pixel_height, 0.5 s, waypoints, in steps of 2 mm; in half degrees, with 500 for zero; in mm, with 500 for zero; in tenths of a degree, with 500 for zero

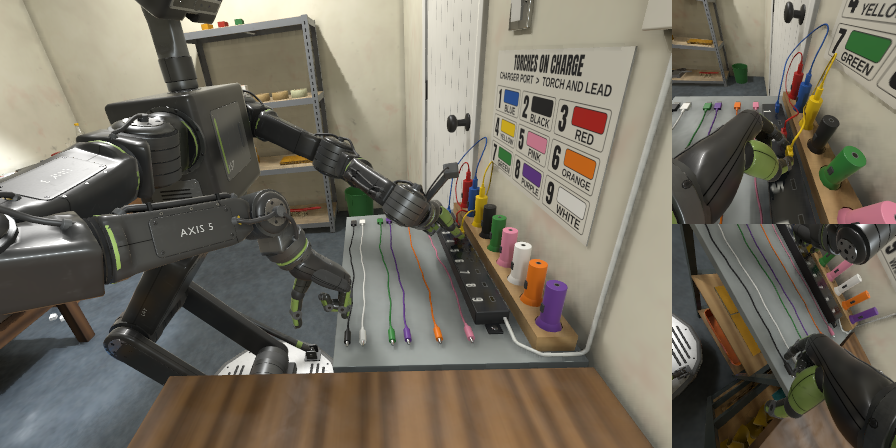R -70 396 450, -16 98 -14, 91 20 36, 49, tips 15 3 124, 15 90 125, 6 44 75, -10 40 66, -21 39 60. L 239 387 680, 69 73 3, 4 1 -100, 3, tips 13 -35 124, 17 -60 126, 7 -45 63, -10 -43 56, -22 -42 51. Base. Camera 1241, -5 44 90, 99 11 0

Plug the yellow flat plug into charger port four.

R321315423500500500501t500500500i499500501m500500500r500500500l501500500 L458236421500500501497t506460479i506540477m500500500r500500500l501500501 B500500500
